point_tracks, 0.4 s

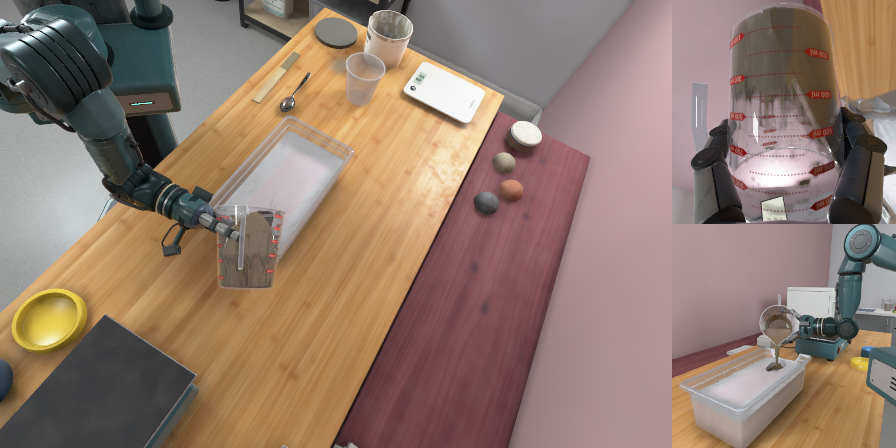R -162 25 687, 89 46 -2, -3 9 100, 101, tips 0 -57 123, 10 57 122, -10 60 123. Camera 1674, 14 -47 -87
0: (182.3, 206.0, 0.689)
1: (234.8, 235.1, 0.626)
2: (249.3, 239.1, 0.747)
3: (0.000, -0.057, 0.123)
4: (0.010, 0.057, 0.122)
5: (-0.010, 0.060, 0.123)

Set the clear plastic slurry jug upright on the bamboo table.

0: (181.5, 206.1, 0.684)
1: (235.5, 239.2, 0.632)
2: (248.5, 237.4, 0.739)
3: (0.000, -0.018, 0.124)
4: (0.010, 0.021, 0.123)
5: (-0.010, 0.029, 0.129)
